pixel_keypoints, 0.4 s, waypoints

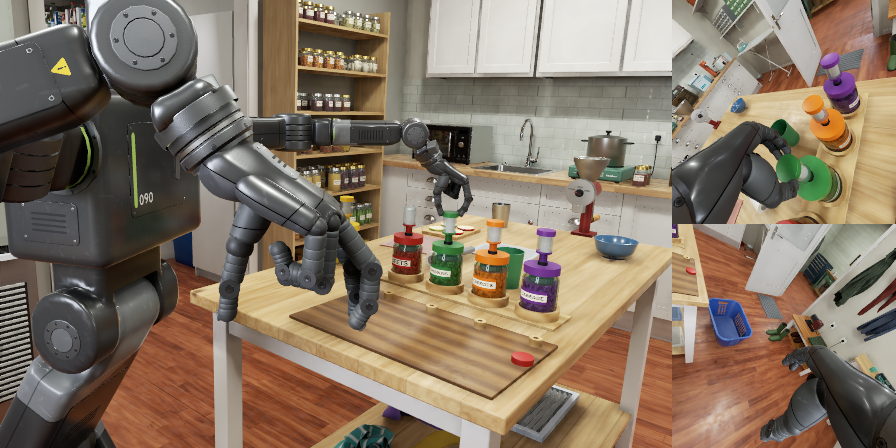R -35 68 449, -3 98 22, 100 3 1, 91, tips 15 -6 124, 24 100 125, 6 100 125, -10 41 66, -21 39 60. L 295 -33 1410, -3 98 22, -99 0 -13, 35, tips 15 -20 124, 23 -70 125, 5 -71 125, -10 -43 56, -22 -42 51. Base. Camera 480, 3 -98 -21

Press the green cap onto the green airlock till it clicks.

R457404501386619501525626500t499499500m501500500r500500500l500500500 L617411501606480501621480500t502486497i499506499m500507498r500500500l500500500 B500501500
